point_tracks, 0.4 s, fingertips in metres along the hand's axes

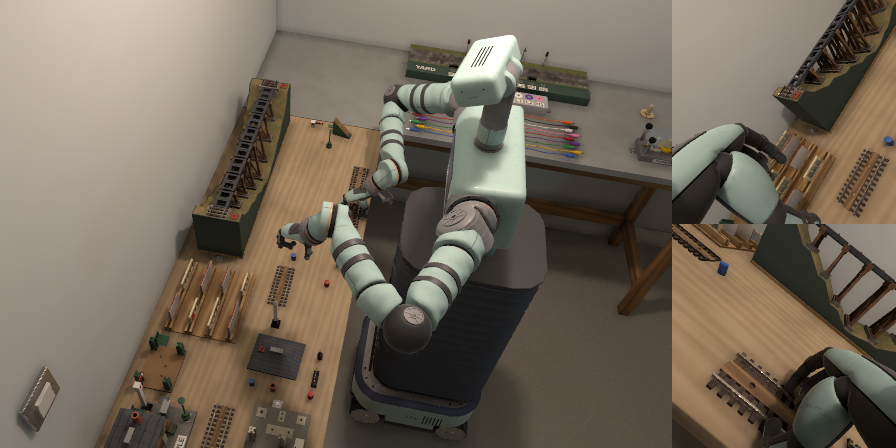R 46 -23 1843, -10 76 64, -98 -18 6, 19, tips 14 16 91, 14 60 91, 5 37 60. L -101 63 1459, -7 64 77, 90 36 -23, 39, tips 13 -4 104, 13 -74 105, 5 -36 62. Base. Camera 1394, 7 -64 -76
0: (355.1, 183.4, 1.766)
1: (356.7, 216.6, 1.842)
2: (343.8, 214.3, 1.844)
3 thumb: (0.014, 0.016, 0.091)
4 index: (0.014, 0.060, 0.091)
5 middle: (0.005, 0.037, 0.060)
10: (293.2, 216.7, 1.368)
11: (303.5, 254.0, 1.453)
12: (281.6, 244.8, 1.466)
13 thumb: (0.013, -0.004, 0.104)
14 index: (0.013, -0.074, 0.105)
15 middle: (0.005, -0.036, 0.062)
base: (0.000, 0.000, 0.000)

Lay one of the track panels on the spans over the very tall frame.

0: (352.1, 179.6, 1.764)
1: (351.4, 212.6, 1.840)
2: (343.3, 211.2, 1.842)
3 thumb: (0.014, 0.023, 0.089)
4 index: (0.015, 0.053, 0.089)
5 middle: (0.005, 0.037, 0.058)
10: (293.1, 216.7, 1.368)
11: (303.4, 254.0, 1.453)
12: (281.5, 244.8, 1.466)
13 thumb: (0.013, -0.003, 0.104)
